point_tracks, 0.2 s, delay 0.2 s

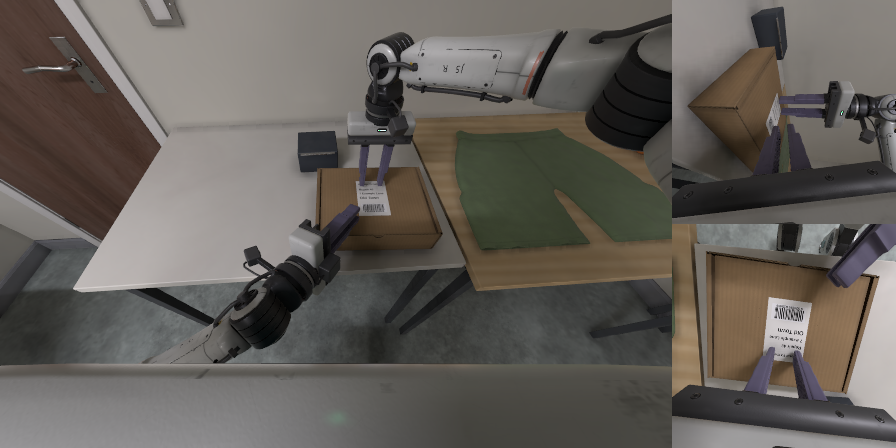R 89 -112 570, 0 58 81, -100 1 0, 34. L 34 -19 470, 52 -56 64, -1 -76 -65, 14. Base. Head 0 54. Camera 488, 0 -58 -81
0: (377.1, 136.5, 0.472)
1: (380.7, 178.7, 0.570)
2: (359.5, 178.9, 0.570)
10: (318.6, 250.7, 0.393)
11: (351.6, 207.6, 0.459)
12: (350.9, 220.3, 0.481)
base: (0.000, 0.000, 0.000)
head: (0.001, 0.950)

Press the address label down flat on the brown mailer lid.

0: (377.6, 144.2, 0.468)
1: (381.2, 185.4, 0.566)
2: (359.8, 185.6, 0.566)
10: (288.2, 241.1, 0.389)
11: (331.0, 201.5, 0.450)
12: (331.4, 215.0, 0.472)
head: (-0.001, 0.947)
